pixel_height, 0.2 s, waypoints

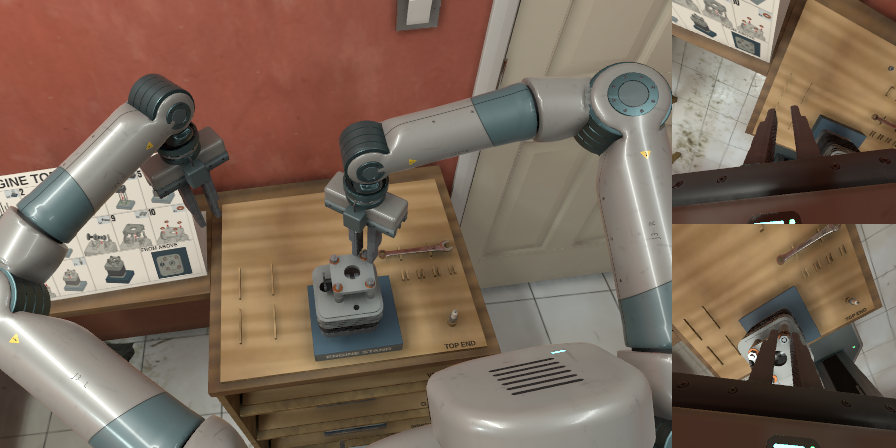R 20 782 504, 0 100 0, 85 0 -53, 20. L -266 733 560, 0 100 0, 77 0 63, 22. Base. Camera 1017, -3 81 59, 100 4 0

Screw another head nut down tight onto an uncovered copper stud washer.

R365250235500432500500 B500500500
